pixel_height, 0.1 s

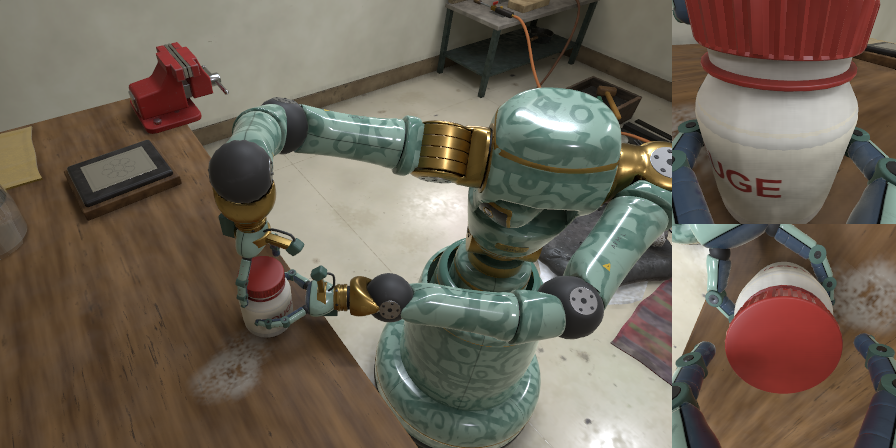R -101 468 378, 0 100 0, -36 0 -93, 79, tips 0 -45 96, 0 45 96. L -100 522 381, -100 7 5, 5 0 100, 63, tips 0 33 96, 0 -40 96. Camera 568, 0 70 71, 100 0 0

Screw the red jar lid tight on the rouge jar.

R260274100500500500488t500506500i500493500 L266296046500500500485t500459484i500562459
